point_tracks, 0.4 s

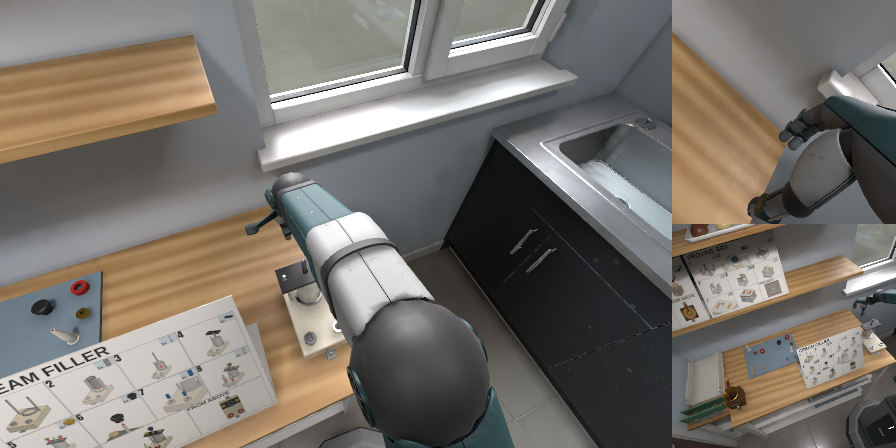R -130 -6 751, 0 59 81, -40 -74 54, 69, tips 15 4 124, 21 89 125, 4 89 125. Base. Head 72 54. Camera 787, 0 -58 -81
0: (272.9, 186.3, 0.654)
1: (286.8, 234.6, 0.727)
2: (275.5, 207.2, 0.775)
3: (0.015, 0.004, 0.124)
4: (0.021, 0.089, 0.125)
5: (0.004, 0.089, 0.125)
base: (0.000, 0.000, 0.000)
head: (1.250, 0.948)

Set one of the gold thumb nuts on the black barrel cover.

0: (272.2, 196.7, 0.734)
1: (284.8, 238.9, 0.808)
2: (274.5, 213.8, 0.856)
4: (0.021, 0.088, 0.125)
head: (1.248, 0.948)
